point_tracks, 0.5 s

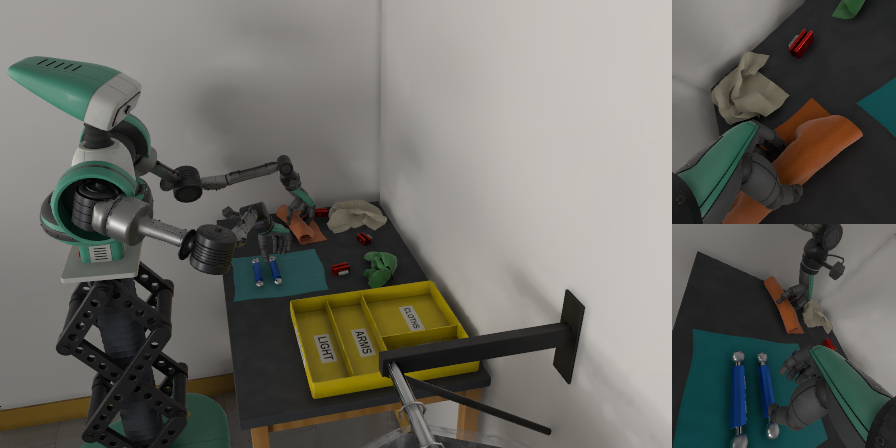R -196 93 1953, 2 88 47, 41 -44 80, 45, tips 15 17 124, 21 77 125, 4 77 125, -12 77 121, -27 80 109. L -131 -3 2242, -30 88 37, -92 -16 -36, 41, tips 16 -10 125, 21 -67 126, 4 -66 126, -13 -63 122, -27 -61 109. Base. Camera 1069, -3 -88 -47
0: (268.3, 218.5, 1.896)
1: (265.7, 258.4, 1.927)
2: (276.0, 248.3, 1.979)
3: (0.015, 0.017, 0.124)
4: (0.021, 0.077, 0.125)
5: (0.004, 0.077, 0.125)
6: (-0.012, 0.077, 0.121)
7: (-0.027, 0.080, 0.109)
10: (307.5, 191.5, 2.198)
11: (289.5, 220.8, 2.231)
12: (305.8, 223.6, 2.253)
13: (0.016, -0.010, 0.125)
14: (0.021, -0.067, 0.126)
15: (0.004, -0.066, 0.126)
16: (-0.013, -0.063, 0.122)
17: (-0.027, -0.061, 0.109)
base: (0.000, 0.000, 0.000)

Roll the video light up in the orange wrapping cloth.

0: (268.1, 218.6, 1.896)
1: (265.5, 258.4, 1.926)
2: (275.9, 248.3, 1.978)
10: (315.9, 194.7, 2.205)
11: (292.8, 219.7, 2.233)
12: (304.0, 225.0, 2.251)
13: (0.016, -0.031, 0.122)
14: (0.021, -0.057, 0.123)
15: (0.004, -0.060, 0.124)
16: (-0.013, -0.060, 0.121)
17: (-0.028, -0.061, 0.109)
